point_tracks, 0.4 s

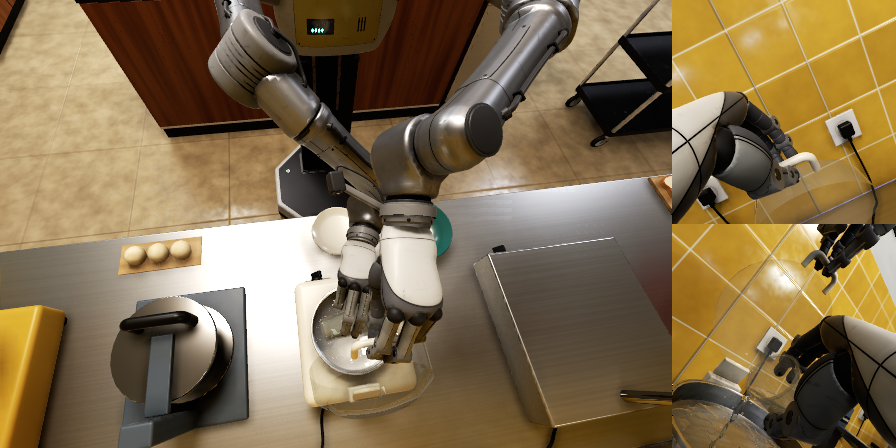R 30 183 589, -21 95 22, -12 19 -97, 42, tips 14 20 134, 26 78 135, 6 79 135, -11 47 60. L 53 145 396, -18 83 53, -15 -56 81, 5, tips 17 -43 134, 26 -65 135, 7 -62 136, -11 -44 66. Camera 778, 4 -43 -90
0: (365.6, 261.3, 0.563)
1: (352.2, 312.9, 0.620)
2: (349.8, 329.4, 0.559)
3: (0.014, 0.020, 0.134)
4: (0.026, 0.078, 0.135)
5: (0.006, 0.079, 0.135)
6: (-0.011, 0.047, 0.060)
10: (405.5, 266.2, 0.332)
11: (374.2, 329.6, 0.407)
12: (379.4, 346.5, 0.386)
13: (0.017, -0.043, 0.134)
14: (0.026, -0.065, 0.135)
15: (0.007, -0.062, 0.136)
16: (-0.011, -0.044, 0.066)

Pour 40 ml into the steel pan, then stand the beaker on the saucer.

0: (360.6, 261.1, 0.553)
1: (352.8, 314.4, 0.607)
2: (348.9, 327.7, 0.562)
3: (0.016, 0.042, 0.130)
4: (0.024, 0.068, 0.133)
5: (0.006, 0.068, 0.132)
10: (406.3, 265.3, 0.332)
11: (375.4, 330.5, 0.404)
12: (379.6, 344.1, 0.388)
13: (0.017, -0.047, 0.133)
14: (0.026, -0.064, 0.134)
15: (0.007, -0.060, 0.134)
16: (-0.011, -0.045, 0.066)
